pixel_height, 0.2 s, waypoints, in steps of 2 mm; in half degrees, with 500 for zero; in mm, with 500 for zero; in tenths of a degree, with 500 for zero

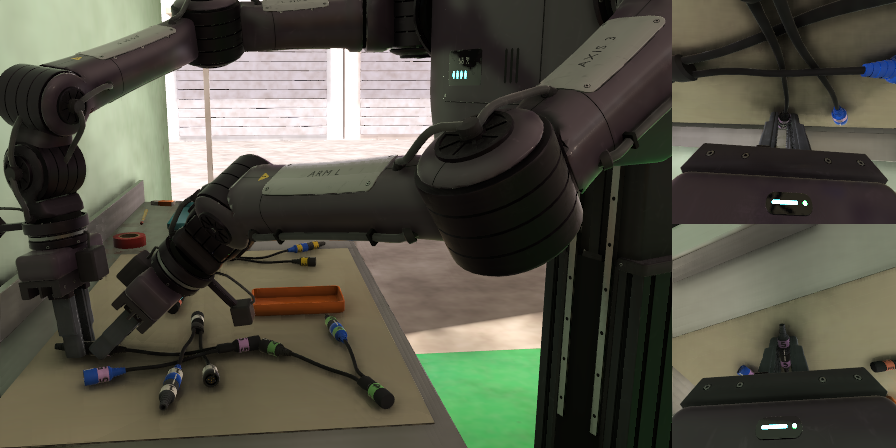R -302 299 707, 10 99 -1, 11 0 99, 15. L -268 297 703, -70 71 8, -11 0 -99, 16. Base. Camera 1136, 0 22 98, 100 0 0

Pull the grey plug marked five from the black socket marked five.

R066341419501500504485 L108340420500500500484 B500500500
